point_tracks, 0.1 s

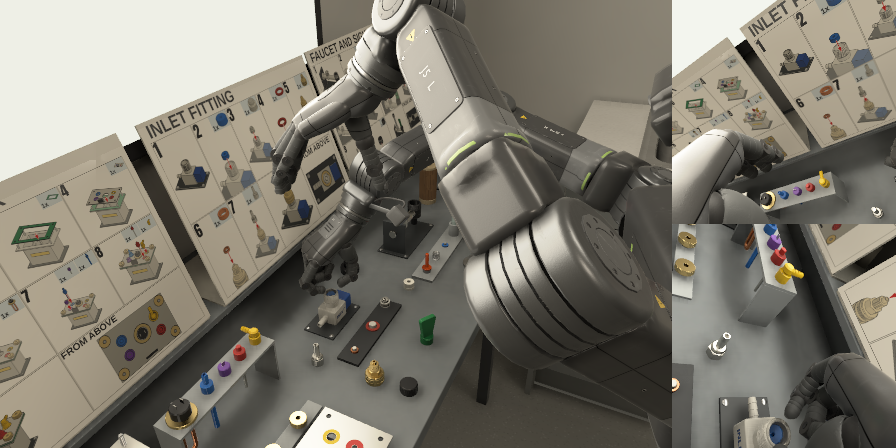R -8 117 941, 6 86 51, -90 27 -34, 12, tips 17 28 106, 17 66 108, 6 43 74, -10 41 65, -22 40 58. L -4 -55 665, 7 86 51, 97 6 -23, 96, tips 15 12 123, 21 -106 124, 4 -106 125, -13 -107 122, -28 -104 102. Base. Camera 638, -6 -86 -51
0: (325.5, 231.8, 0.880)
1: (338.5, 287.0, 0.946)
2: (322.1, 292.7, 0.935)
3: (0.017, 0.028, 0.106)
4: (0.017, 0.066, 0.108)
5: (0.006, 0.043, 0.074)
6: (-0.010, 0.041, 0.065)
7: (-0.022, 0.040, 0.058)
10: (324.8, 82.6, 0.605)
11: (378.3, 180.5, 0.652)
12: (287.8, 176.5, 0.679)
13: (0.015, 0.012, 0.123)
14: (0.021, -0.106, 0.124)
15: (0.004, -0.106, 0.125)
16: (-0.013, -0.107, 0.122)
17: (-0.028, -0.104, 0.102)
base: (0.000, 0.000, 0.000)

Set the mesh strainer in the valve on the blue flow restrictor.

0: (337.2, 225.4, 0.878)
1: (350.4, 280.7, 0.945)
2: (332.2, 287.2, 0.932)
3: (0.017, 0.025, 0.107)
4: (0.017, 0.069, 0.107)
5: (0.006, 0.043, 0.073)
7: (-0.021, 0.039, 0.059)
10: (324.9, 82.5, 0.605)
11: (378.3, 180.4, 0.652)
12: (287.7, 176.5, 0.679)
